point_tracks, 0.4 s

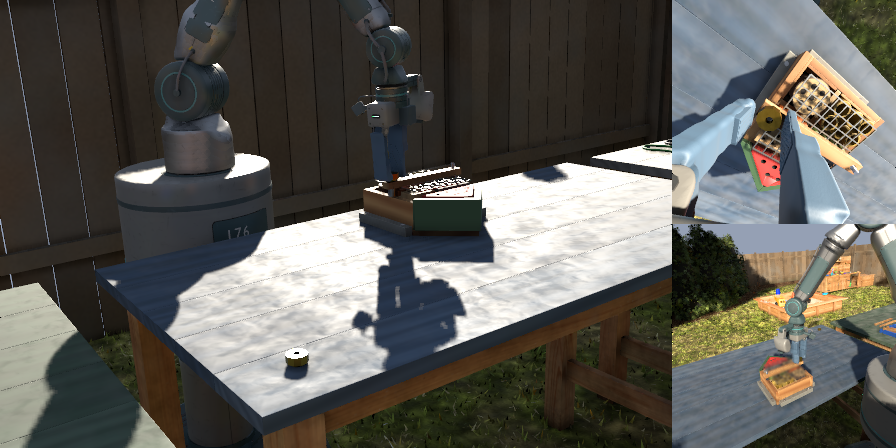R 123 -107 1500, 8 95 31, 59 -30 75, 37. Base. Camera 1191, -5 -96 -28
0: (391.8, 112.0, 1.463)
1: (387.8, 174.0, 1.478)
2: (402.6, 167.2, 1.521)
base: (0.000, 0.000, 0.000)

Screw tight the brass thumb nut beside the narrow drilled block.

0: (386.9, 111.9, 1.465)
1: (392.9, 173.6, 1.477)
2: (382.1, 167.3, 1.528)
